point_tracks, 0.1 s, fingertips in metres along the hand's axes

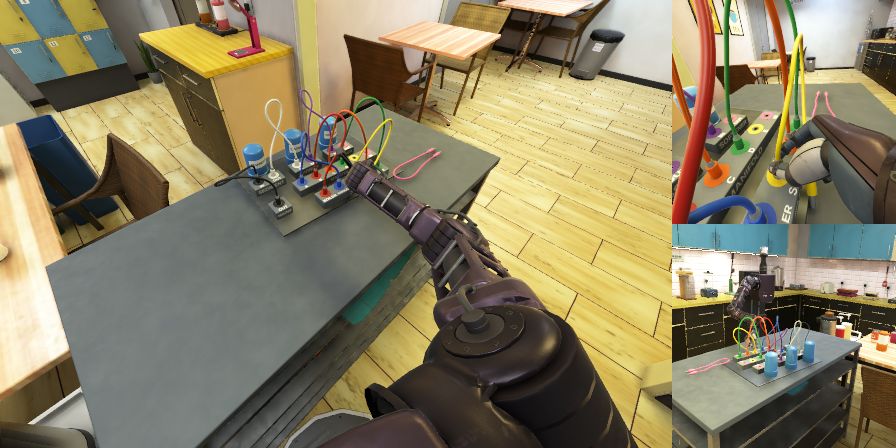R 54 -156 821, -43 5 90, 79 -47 40, 0, tips 16 33 104, 16 50 106, 5 37 56, -8 34 50, -18 33 45. Base. Head -36 49. Camera 584, 0 -66 -75
0: (374.7, 162.4, 0.713)
1: (350.1, 173.5, 0.817)
2: (355.1, 170.9, 0.825)
3 thumb: (0.016, 0.033, 0.104)
4 index: (0.016, 0.050, 0.106)
5 middle: (0.005, 0.037, 0.056)
6 ring: (-0.008, 0.034, 0.050)
7 little: (-0.018, 0.033, 0.045)
base: (0.000, 0.000, 0.000)
head: (-0.621, 0.851)

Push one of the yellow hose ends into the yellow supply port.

0: (373.3, 165.7, 0.720)
1: (349.2, 176.9, 0.825)
2: (354.1, 174.4, 0.833)
3 thumb: (0.015, 0.050, 0.098)
4 index: (0.017, 0.032, 0.099)
5 middle: (0.005, 0.037, 0.055)
6 ring: (-0.008, 0.034, 0.049)
7 little: (-0.018, 0.034, 0.044)
